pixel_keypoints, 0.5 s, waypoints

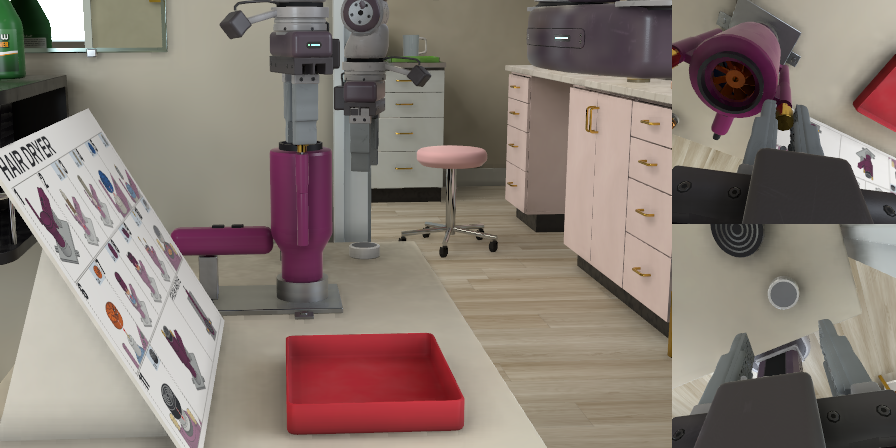R 45 -98 1537, 0 98 20, 20 -19 96, 62. L -43 -111 1217, 0 98 20, 37 18 -91, 16. Base. Camera 361, 0 -98 -20

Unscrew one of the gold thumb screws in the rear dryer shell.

R528287500523409500532399500 L463213499472362512456363487 B500500500
